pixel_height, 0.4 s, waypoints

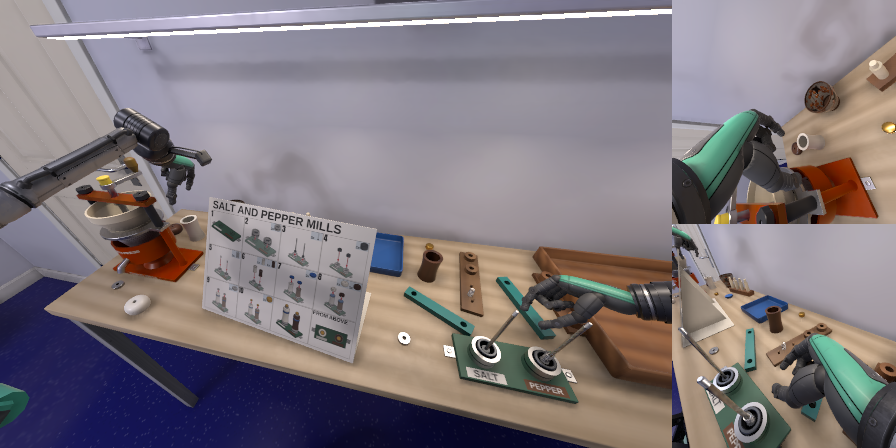R 404 432 255, -65 74 -17, -28 -3 96, 13, tips 15 27 124, 15 67 126, 6 44 73, -10 41 65, -21 39 60. L -431 295 543, -38 92 -3, 3 -2 -100, 43, tips 15 -7 124, 15 -87 126, 6 -43 74, -10 -40 66, -22 -39 60. Base. Camera 511, -1 60 80, 100 2 0

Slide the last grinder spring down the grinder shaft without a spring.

R487281063509452476501t500500500i500500500m500500501r500500500l501500500 L183211107501498534500t500500500i500500500m500500500r500500500l501500500 B500500500
